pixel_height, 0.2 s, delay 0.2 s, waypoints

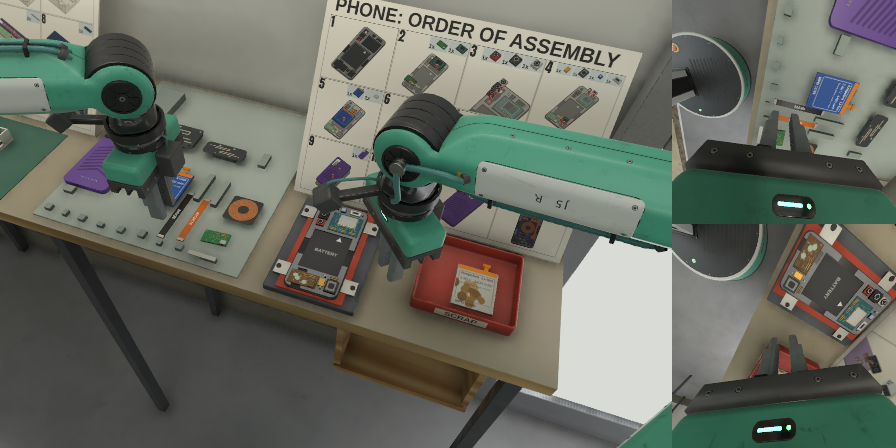R 95 529 378, 0 100 0, -38 0 92, 15. L -222 538 479, 0 100 0, 24 0 97, 17. Camera 594, 3 77 64, 100 -5 0

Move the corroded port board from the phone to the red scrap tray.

R352263065500535500500 L161203055500498500500
